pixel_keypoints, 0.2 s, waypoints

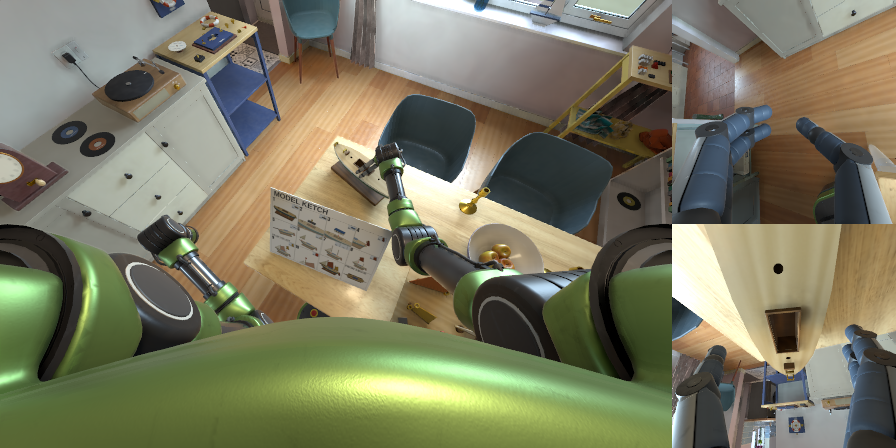R 157 -266 1002, -32 6 94, -72 63 -29, 126, tips 0 -75 146, 12 74 147, -12 74 147. L -552 89 755, -69 38 62, 52 -34 79, 27, tips 0 22 146, 12 -21 147, -12 -21 147. Base. Head 0 66. Camera 1732, 0 -41 -91

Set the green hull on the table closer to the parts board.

R547398510544398509522425509t500500500 L346520500346532505327543494t500500500i500499500m500499500 B500500500
